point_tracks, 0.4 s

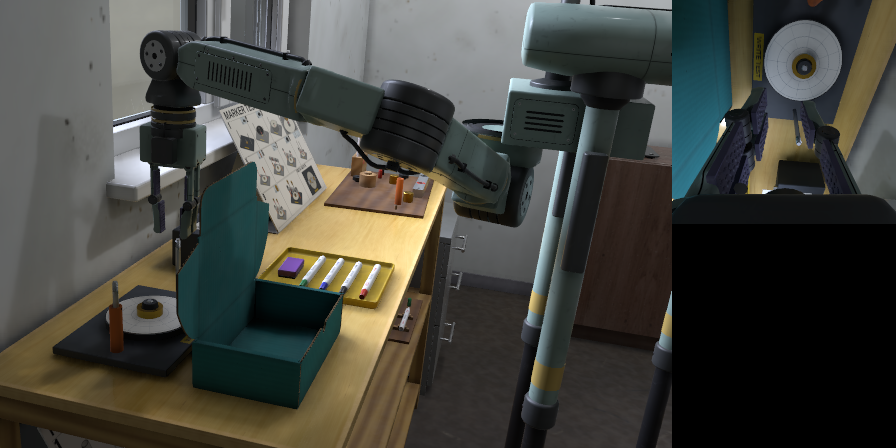R -246 -4 1029, -7 95 31, -99 -11 11, 32. Base. Camera 521, 7 -95 -32
0: (172.6, 142.5, 0.993)
1: (189.3, 222.4, 1.027)
2: (156.3, 218.7, 1.032)
base: (0.000, 0.000, 0.000)

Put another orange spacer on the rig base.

0: (218.4, 122.4, 1.072)
1: (230.9, 198.1, 1.101)
2: (203.7, 192.6, 1.119)
